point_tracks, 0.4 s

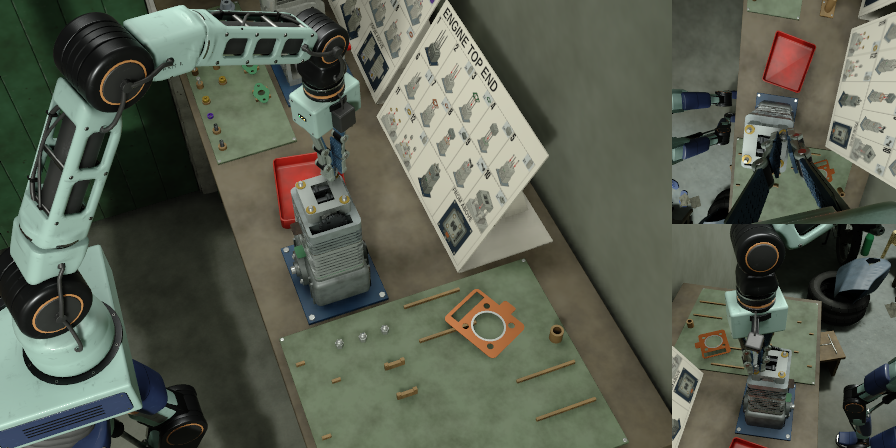R -5 -98 1588, 7 60 80, 74 -57 36, 12. Base. Camera 1469, -7 -60 -80
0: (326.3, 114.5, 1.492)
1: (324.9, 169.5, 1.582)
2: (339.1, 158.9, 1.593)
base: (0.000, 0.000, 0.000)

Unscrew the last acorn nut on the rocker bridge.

0: (325.6, 113.7, 1.491)
1: (332.2, 167.9, 1.582)
2: (330.7, 158.7, 1.594)
